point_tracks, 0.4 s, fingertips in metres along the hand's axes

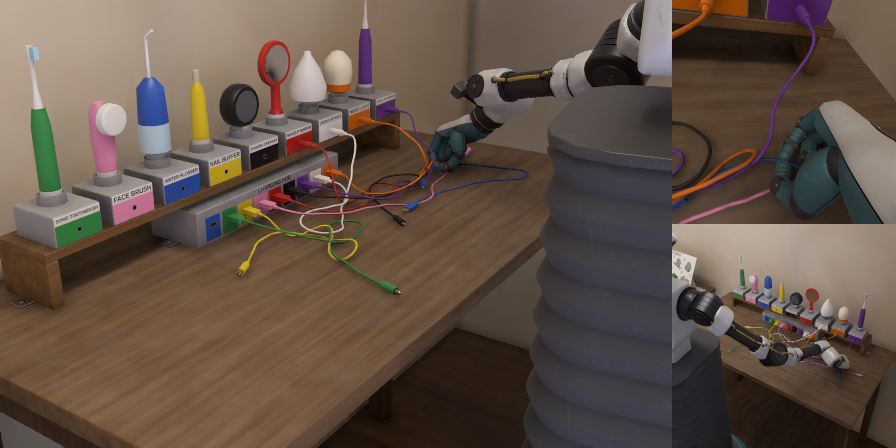R 206 -106 1683, -35 92 19, -42 -33 84, 0, tips 18 37 106, 20 49 107, 6 43 67, -10 40 59, -21 40 53. Base. Camera 533, -1 -93 -38
0: (458.3, 116.0, 1.661)
1: (438.5, 172.7, 1.675)
2: (433.3, 169.9, 1.692)
3 thumb: (0.018, 0.037, 0.106)
4 index: (0.020, 0.049, 0.107)
5 middle: (0.006, 0.043, 0.067)
6 ring: (-0.010, 0.040, 0.059)
7 little: (-0.021, 0.040, 0.053)
base: (0.000, 0.000, 0.000)

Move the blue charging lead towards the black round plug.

0: (466.1, 106.9, 1.664)
1: (446.3, 163.5, 1.678)
2: (441.1, 160.8, 1.695)
3 thumb: (0.018, 0.044, 0.103)
4 index: (0.021, 0.042, 0.102)
5 middle: (0.006, 0.044, 0.063)
6 ring: (-0.010, 0.041, 0.057)
7 little: (-0.021, 0.041, 0.051)
